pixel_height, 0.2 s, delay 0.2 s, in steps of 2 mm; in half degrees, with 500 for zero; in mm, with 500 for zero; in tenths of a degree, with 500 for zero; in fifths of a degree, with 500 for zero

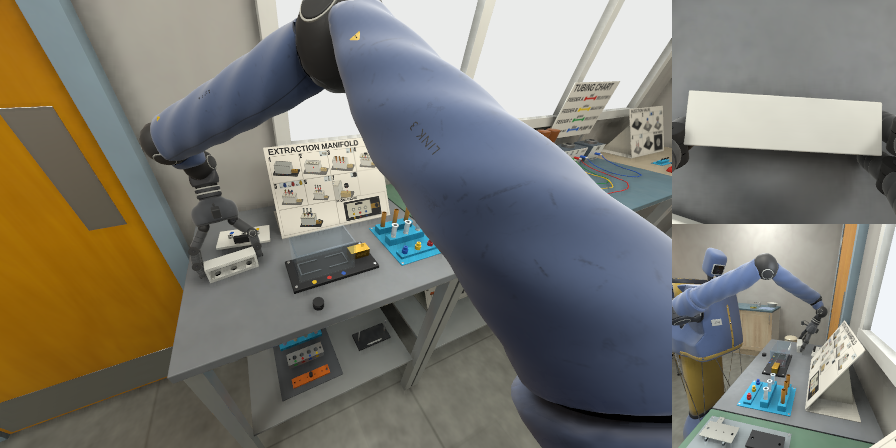R -296 445 469, 20 91 -36, -87 0 -49, 125, tips 0 -75 177, 15 73 178, -15 72 178. Base. Head -1 34. Camera 1378, 0 57 82, 100 0 0

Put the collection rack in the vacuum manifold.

R228255473503500501485t500512501i500488501m500487501 B500500500 E500500
